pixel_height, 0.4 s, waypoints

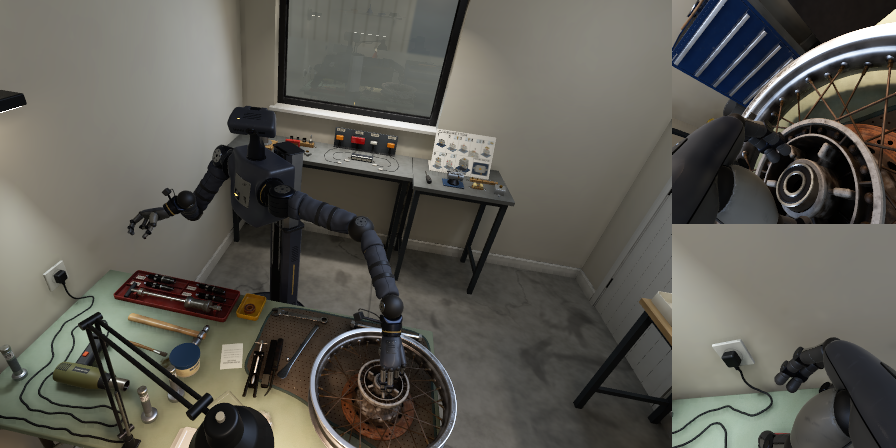R -682 903 1207, -27 57 -77, -94 0 33, 47, tips 15 16 124, 24 77 125, 6 78 125, -10 40 66, -21 39 60. L 260 1004 711, 11 99 -5, 5 4 100, 63, tips 15 -8 124, 24 -85 125, 7 -86 125, -10 -40 65, -21 -39 59. Base. Camera 1157, 6 54 84, 99 -11 0

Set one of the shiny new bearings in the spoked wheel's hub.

R137232254t500500500i500500500r500500500l500500500 L385373166500495501501t500500500i500500500m500500500l500500501
